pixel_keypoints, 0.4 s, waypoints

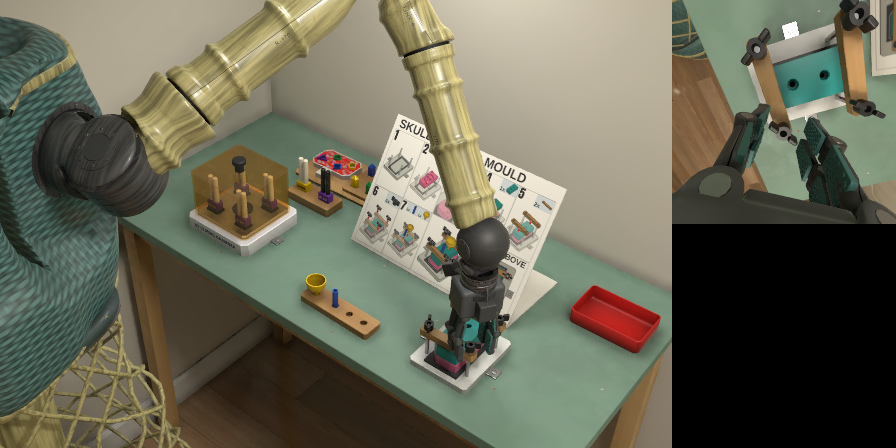R 244 212 1585, 1 79 61, 96 -18 21, 46. Base. Camera 1230, 0 -80 -60

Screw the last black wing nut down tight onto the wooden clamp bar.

R639600500628692489638656511 B500500500
